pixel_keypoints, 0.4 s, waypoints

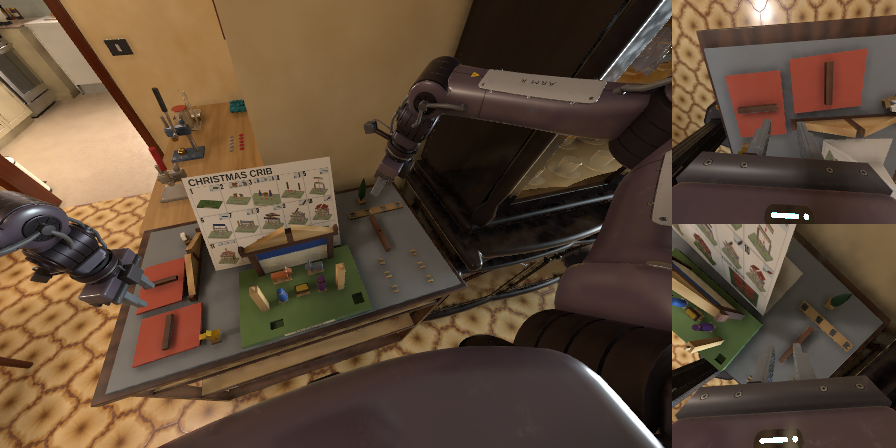R 117 -102 627, -24 52 82, 45 -69 57, 26. L -469 171 547, 0 63 77, -14 -77 63, 36. Base. Head -18 50. Camera 675, 0 -63 -77

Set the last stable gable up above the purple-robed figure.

R559395497537452498542437498 L268569501312588501303621501 B501544389
